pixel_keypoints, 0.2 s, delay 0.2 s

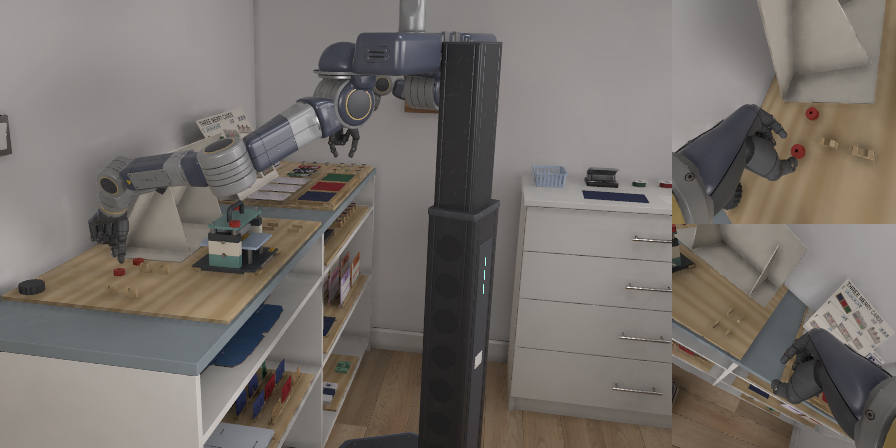R 22 -213 2063, 0 96 27, -98 -6 19, 17, tips 15 25 124, 15 69 125, 6 43 74, -10 40 66, -22 39 60. L -509 70 1607, -1 96 27, 53 23 -81, 21, tips 15 -22 124, 15 -72 126, 6 -44 74, -10 -40 66, -22 -39 59. Base. Camera 569, 1 -96 -27

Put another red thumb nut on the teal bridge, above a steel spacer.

R506333500510393500501393500t500500500i500500500m500500500r500500499l500500500 L279471500285549500280542500t500500500i500500500m500500500r500499499l500500500 B500500500
